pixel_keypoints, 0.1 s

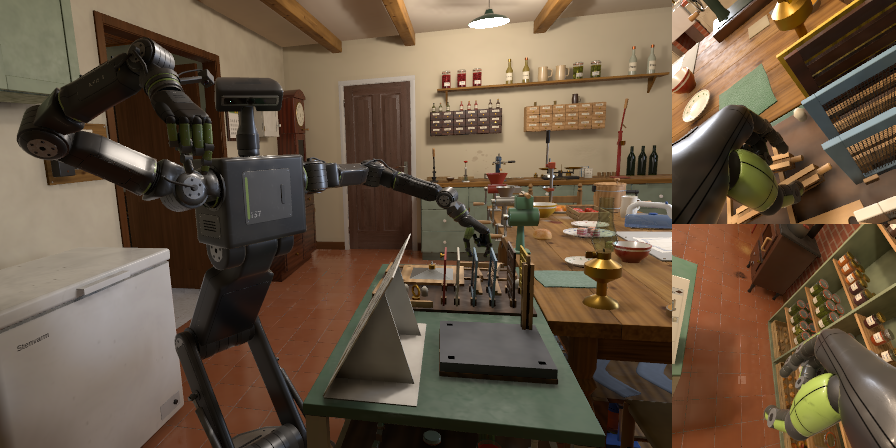R -248 -102 804, 4 98 17, 71 9 -70, 22, tips 15 21 124, 15 72 125, 6 43 74, -10 40 66, -21 39 60. L 494 103 1571, 2 100 9, -98 0 20, 21, tips 15 -22 124, 15 -72 125, 6 -43 74, -10 -40 66, -21 -39 59. Base. Camera 514, -4 -98 -17

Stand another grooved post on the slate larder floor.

R354310499355413499367413499t500500500i500500500m500500500l500500500 L640506504632557505647557504t501501500i500500499m500500500l500500500 B500500500
